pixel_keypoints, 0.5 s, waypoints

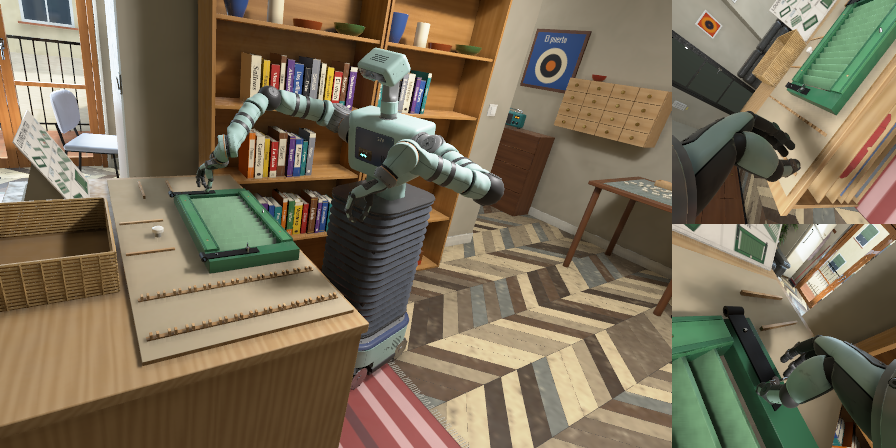R -472 -134 1454, -14 90 41, -78 -35 51, 37, tips 24 18 104, 18 76 106, 2 59 105. L 58 -18 1070, -14 91 40, 93 -3 37, 12, tips 12 -27 104, 20 -51 105, 6 -52 105. Base. Camera 600, 13 -90 -40

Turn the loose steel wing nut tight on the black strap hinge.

R371396500374446502367440498t496503501i500501500m503493501 L528425500527489501514489499t500500500i500500500m500499500 B500500500
